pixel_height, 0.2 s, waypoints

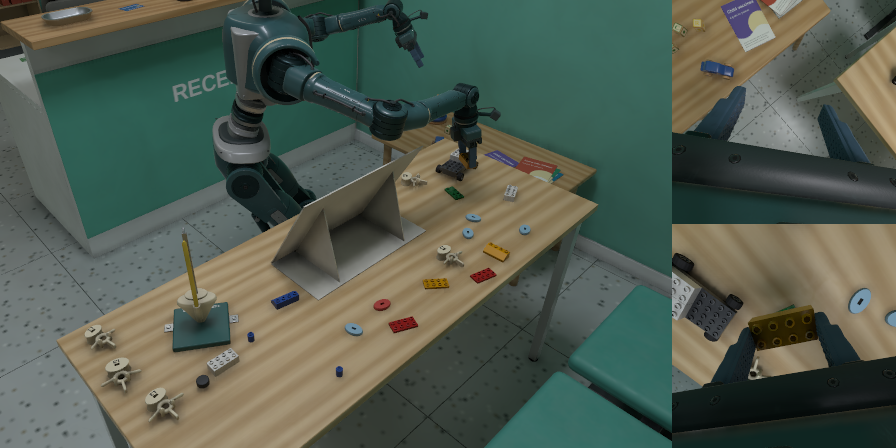R 398 868 1514, 17 98 4, 23 0 -97, 62. L 313 771 2074, 52 85 -8, -15 -1 -99, 78. Base. Camera 1006, 0 59 80, 100 0 0

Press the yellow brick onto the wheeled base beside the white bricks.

R462151120500466500490 L419058235500500500500 B500500500
